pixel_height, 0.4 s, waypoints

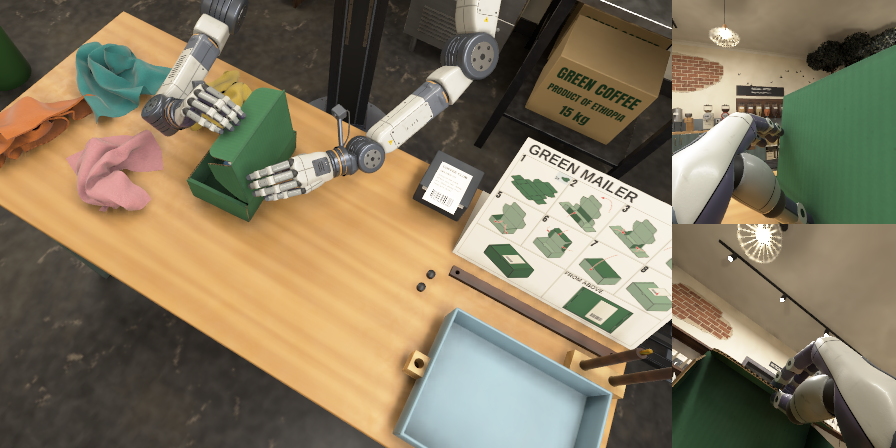R -147 685 550, 88 3 -47, 4 -100 0, 0, tips 16 39 124, 23 51 125, 4 52 125, -13 50 122, -27 48 109. L -93 776 477, -90 44 -6, 31 72 62, 96, tips 15 10 124, 21 -104 124, 4 -104 125, -13 -104 122, -28 -103 103. Base. Camera 884, 6 90 43, 100 -7 0

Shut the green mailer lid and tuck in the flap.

R238121185504501507502t500498500i500503500m500502500r500502500l500503500 L264175108500499501499t504499501i500500500m500500500r500500500l500499500 B500500500
